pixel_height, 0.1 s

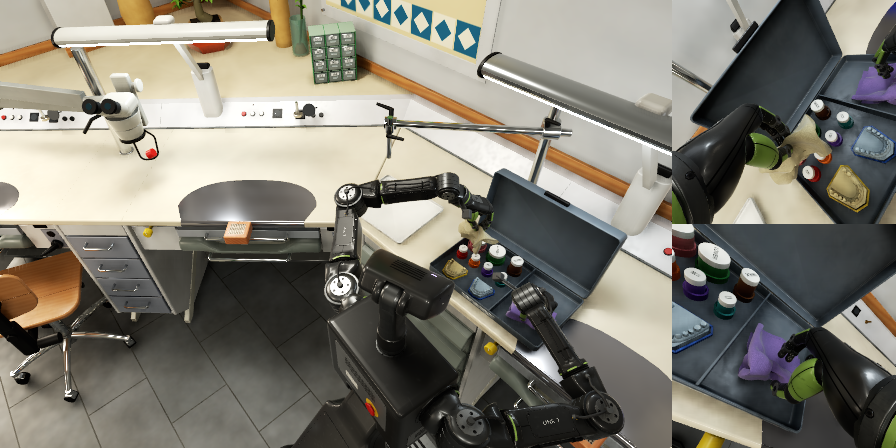R 506 1181 750, 1 100 1, 78 -1 63, 39, tips 15 21 124, 23 74 125, 6 75 125, -10 40 66, -22 39 59. L 390 1061 997, 7 100 1, -98 7 -19, 1, tips 16 -41 123, 23 -58 125, 6 -56 124, -10 -43 56, -22 -42 51. Base. Camera 1235, -4 71 70, 100 6 0

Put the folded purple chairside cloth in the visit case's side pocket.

R530310056500500500493t500507499i500496500m500496500r500500500l501500500 L477226173500500500499t502486494i499508497m500508496r500501500l500500500 B500500500
